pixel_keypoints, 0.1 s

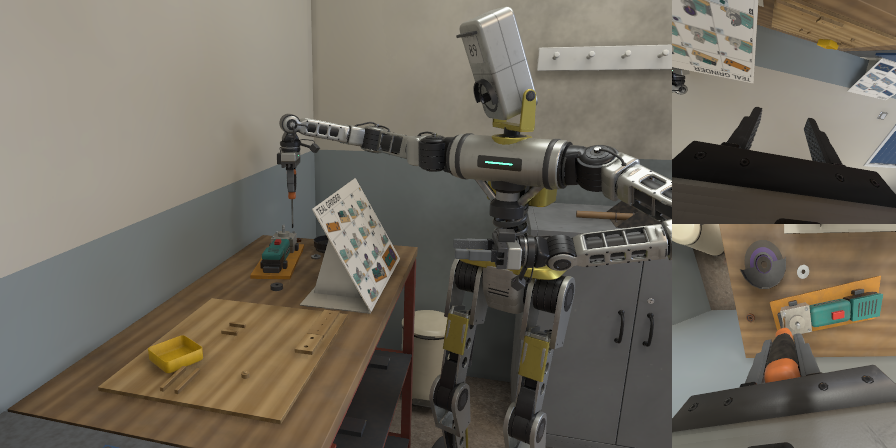R -147 -124 1780, 1 96 27, -8 27 -96, 29. L 270 54 1163, -99 -4 16, -16 27 -95, 60. Base. Camera 584, -1 -96 -27

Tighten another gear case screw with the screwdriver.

R454390500456441497454445503 L678539500623544500621527500 B500500500
